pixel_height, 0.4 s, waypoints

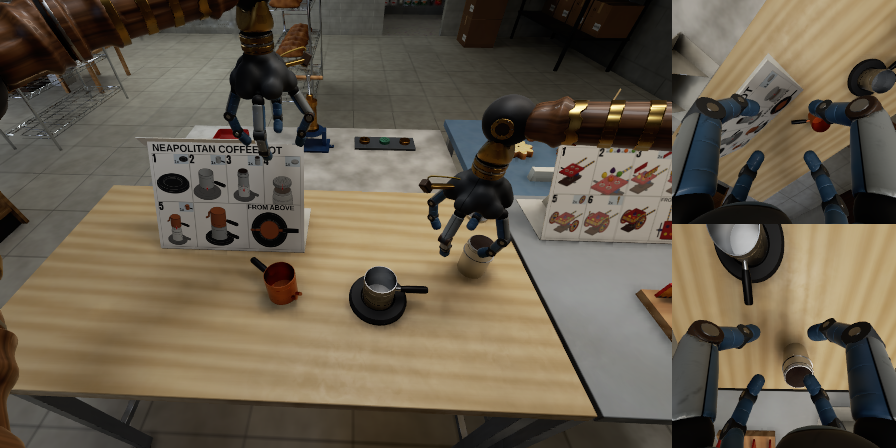R 286 518 482, -1 100 0, 72 1 69, 97, tips 0 -59 179, 58 0 179, 0 58 179, -58 0 179. L -144 349 628, 0 100 0, 100 0 -5, 100, tips 0 60 179, 59 0 179, 0 -59 179, -59 0 179. Base. Camera 681, 0 70 71, 100 0 0

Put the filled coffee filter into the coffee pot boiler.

R485231150501499499501t500500500i500500500m500500500r500500500 L272137332500500500501t500500500i500500500m500500500r500500500 B501500500
